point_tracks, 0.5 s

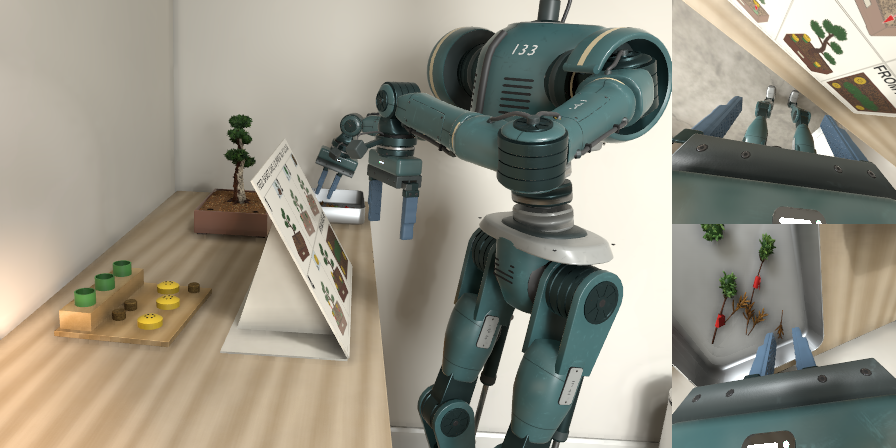R -34 -91 1890, -38 87 30, -92 -37 -10, 24. L 93 -2 1152, -5 96 26, -39 -26 88, 110. Base. Camera 1317, 5 -96 -26
0: (339.3, 152.9, 1.854)
1: (330.2, 194.0, 1.893)
2: (315.9, 188.2, 1.888)
10: (394.1, 153.0, 1.120)
11: (372.2, 212.4, 1.209)
12: (407.0, 232.2, 1.094)
base: (0.000, 0.000, 0.000)

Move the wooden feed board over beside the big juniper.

0: (301.5, 135.0, 1.815)
1: (304.9, 180.8, 1.852)
2: (274.5, 170.3, 1.858)
10: (394.0, 153.1, 1.120)
11: (372.2, 212.4, 1.209)
12: (406.9, 232.2, 1.094)
